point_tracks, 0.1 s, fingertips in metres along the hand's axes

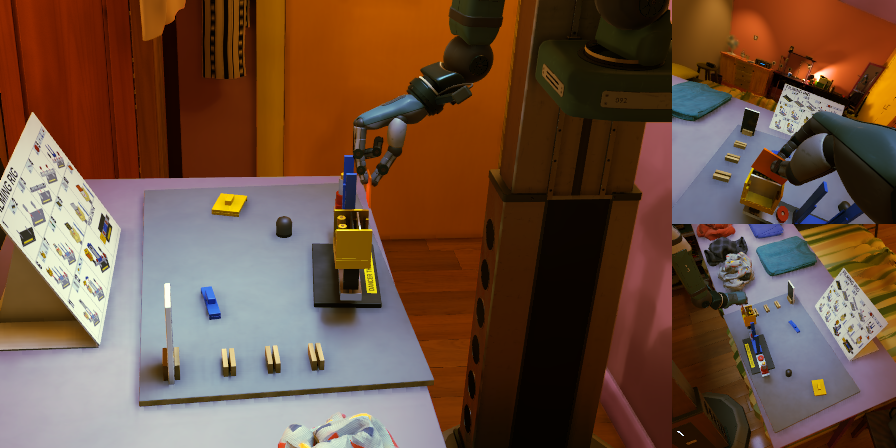R 52 -73 1487, -19 98 8, -98 -19 -2, 0, tips 16 41 123, 16 54 125, 6 45 62. Base. Camera 885, 4 -89 -46
0: (384.4, 98.3, 1.478)
1: (375.4, 176.9, 1.488)
2: (362.6, 174.4, 1.487)
3 thumb: (0.016, 0.041, 0.123)
4 index: (0.016, 0.054, 0.125)
5 middle: (0.006, 0.045, 0.062)
base: (0.000, 0.000, 0.000)

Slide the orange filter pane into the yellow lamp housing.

0: (384.4, 98.4, 1.478)
1: (375.5, 176.9, 1.488)
2: (362.8, 174.5, 1.487)
3 thumb: (0.017, 0.051, 0.120)
4 index: (0.018, 0.044, 0.122)
base: (0.006, 0.000, 0.000)
